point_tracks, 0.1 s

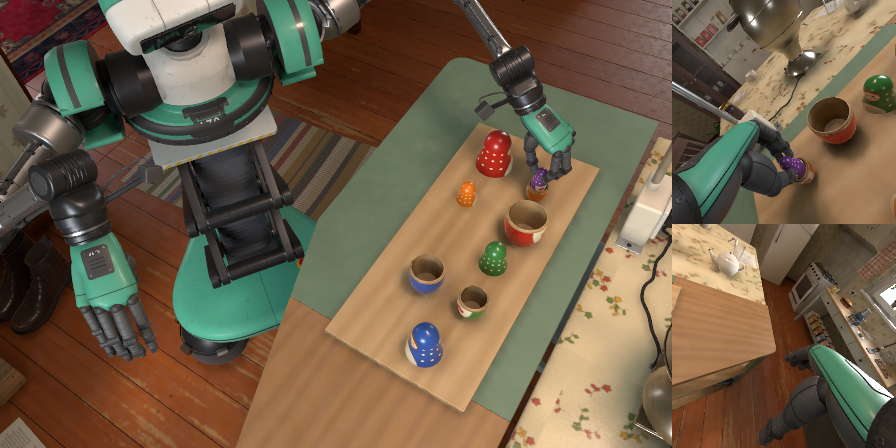R -279 125 855, 7 60 80, 35 73 -58, 96, tips 15 -12 123, 21 106 124, 4 106 125, -13 107 122, -28 104 102. L 403 -102 1174, 13 62 77, -68 -51 53, 13, tips 15 -33 124, 24 -60 125, 6 -61 124, -10 -43 56, -22 -42 51. Camera 1774, -7 -60 -80
0: (107.7, 265.3, 0.759)
1: (133.0, 278.7, 0.888)
2: (146.4, 345.3, 0.821)
3: (0.015, -0.012, 0.123)
4: (0.021, 0.106, 0.124)
5: (0.004, 0.106, 0.125)
6: (-0.013, 0.107, 0.122)
7: (-0.028, 0.104, 0.102)
10: (549.9, 125.2, 1.081)
11: (533.6, 167.1, 1.182)
12: (548.0, 175.0, 1.165)
13: (0.015, -0.033, 0.124)
14: (0.024, -0.060, 0.125)
15: (0.006, -0.061, 0.124)
16: (-0.010, -0.043, 0.056)
17: (-0.022, -0.042, 0.051)

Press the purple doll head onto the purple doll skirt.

0: (107.6, 265.4, 0.759)
1: (132.9, 278.8, 0.888)
2: (146.3, 345.4, 0.821)
10: (548.3, 130.8, 1.092)
11: (535.0, 173.4, 1.190)
12: (543.7, 178.2, 1.179)
13: (0.018, -0.051, 0.118)
14: (0.021, -0.050, 0.121)
15: (0.006, -0.052, 0.121)
